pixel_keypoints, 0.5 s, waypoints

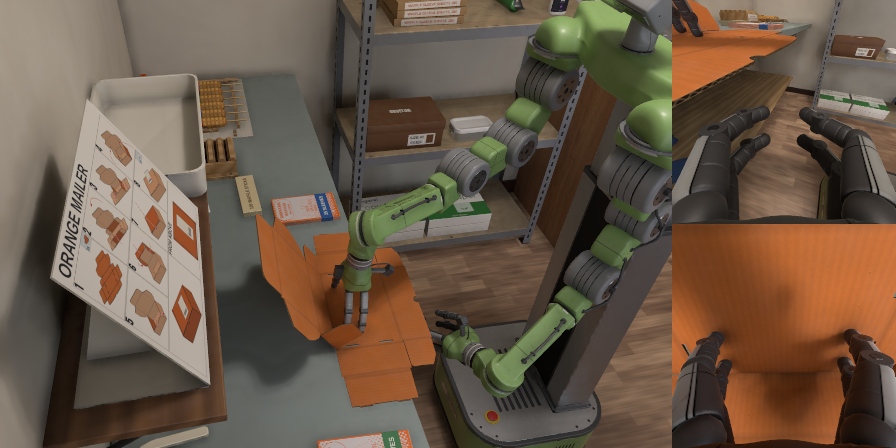R 28 201 1435, -16 76 63, 19 65 -74, 126, tips 19 -75 147, 18 74 146, -18 74 147, -18 -74 147. L 249 256 1506, -49 -33 81, 87 -31 39, 32, tips 18 24 146, 18 -24 147, -18 -24 147, -18 24 147. Base. Camera 1889, 3 -75 -66

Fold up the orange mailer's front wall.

R519571503504591503516657504t499502500i500500500m500498501r500500500 L622681502600640503581653501t500501500i500500500m500500500r500500500 B500501500
